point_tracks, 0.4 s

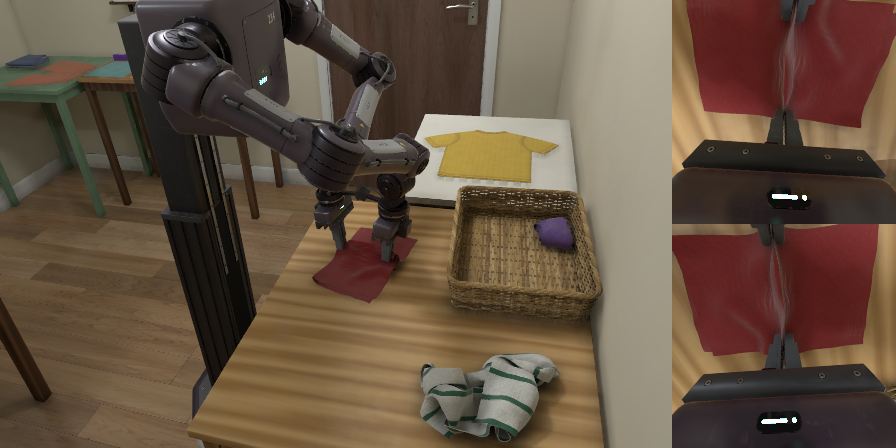R 124 74 1312, -3 80 60, 48 -51 71, 3. L 13 49 1366, 19 86 48, -47 51 -72, 3. Base. Camera 820, -8 -84 -54
0: (391.1, 213.5, 1.240)
1: (384.4, 256.5, 1.304)
2: (388.3, 251.2, 1.320)
10: (331.1, 200.5, 1.309)
11: (338.1, 244.8, 1.358)
12: (342.3, 240.1, 1.375)
base: (0.000, 0.000, 0.000)

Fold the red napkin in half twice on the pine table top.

0: (391.0, 207.8, 1.232)
1: (383.9, 251.7, 1.295)
2: (388.3, 245.8, 1.313)
10: (330.5, 194.9, 1.300)
11: (337.7, 239.5, 1.350)
12: (341.6, 235.2, 1.365)
base: (0.000, 0.000, 0.001)
